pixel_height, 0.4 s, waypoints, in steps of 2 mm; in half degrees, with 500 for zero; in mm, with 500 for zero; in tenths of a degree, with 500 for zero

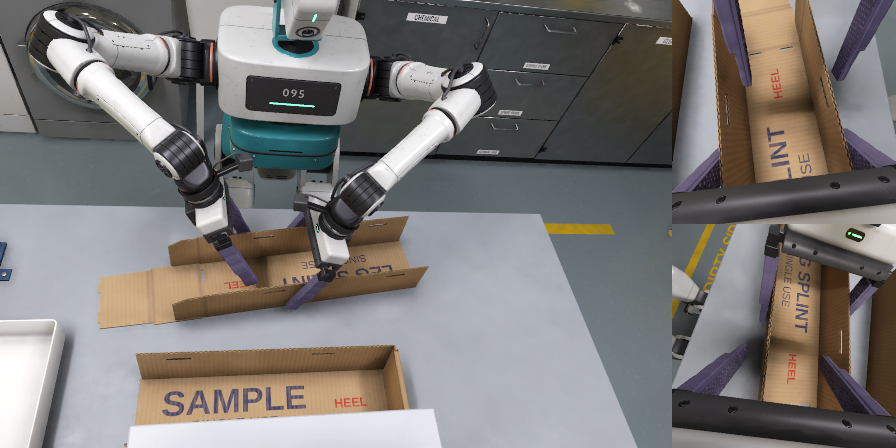R -35 852 552, 43 90 -8, 19 -18 -97, 119. L 51 892 540, -40 91 -9, -21 0 98, 128. Base. Camera 1775, 13 79 60, 99 -16 0

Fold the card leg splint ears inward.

R199256474483501507507 L287274437500501500488 B500500500
